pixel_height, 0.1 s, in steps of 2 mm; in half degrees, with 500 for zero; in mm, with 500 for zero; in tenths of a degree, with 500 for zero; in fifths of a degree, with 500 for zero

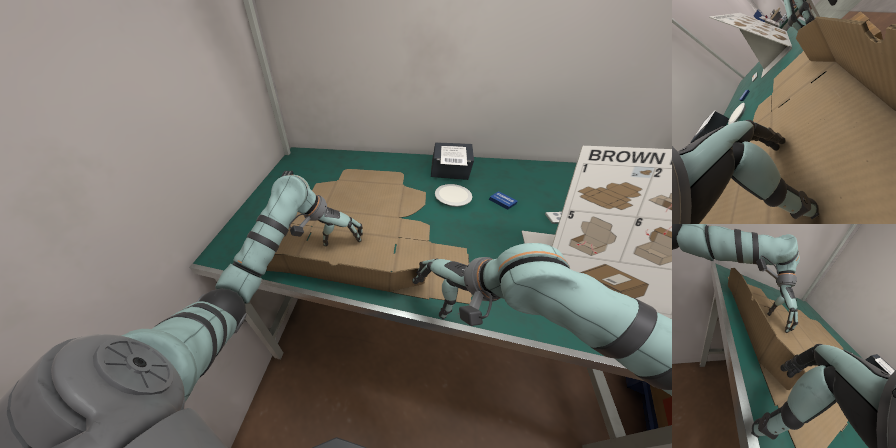R 135 467 267, -23 97 -4, -36 -5 93, 68, tips 13 -2 105, 18 79 107, 4 79 106. L -39 518 475, 2 100 1, -99 2 -11, 78, tips 13 6 104, 18 -86 105, 4 -85 105. Base. Head 34 35. Camera 1312, -7 69 72, 99 11 0

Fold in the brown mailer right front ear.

R419280425497511501493t500505500i500503499m500495500 L342241393499500502498t501497500i499500500m500497501 E500500
